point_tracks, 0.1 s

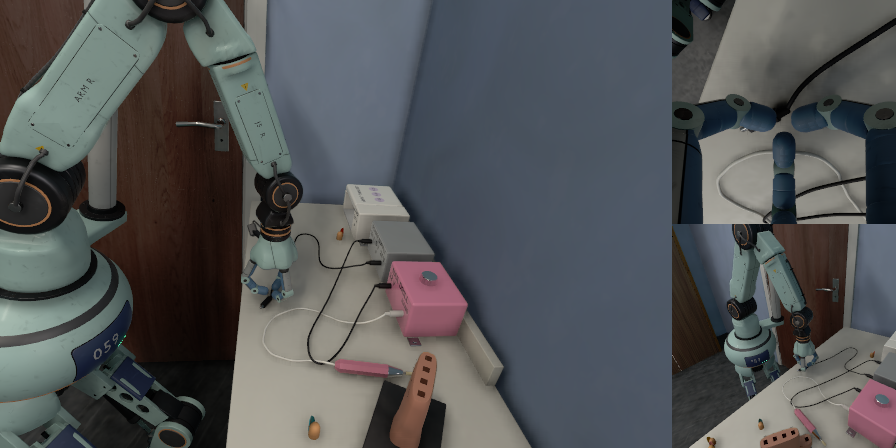R -138 151 820, -13 87 47, 98 3 21, 14, tips 0 -15 131, 13 7 131, -13 7 131. Base. Camera 554, 12 -87 -47
0: (273.7, 246.0, 0.764)
1: (262.9, 292.9, 0.817)
2: (278.9, 292.8, 0.824)
3: (0.000, -0.015, 0.131)
4: (0.013, 0.007, 0.131)
5: (-0.013, 0.007, 0.131)
base: (0.000, 0.000, 0.000)

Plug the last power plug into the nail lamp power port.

0: (274.1, 251.4, 0.774)
1: (263.0, 297.4, 0.827)
2: (279.6, 297.2, 0.834)
3: (0.000, -0.016, 0.132)
4: (0.014, 0.008, 0.132)
5: (-0.014, 0.008, 0.132)
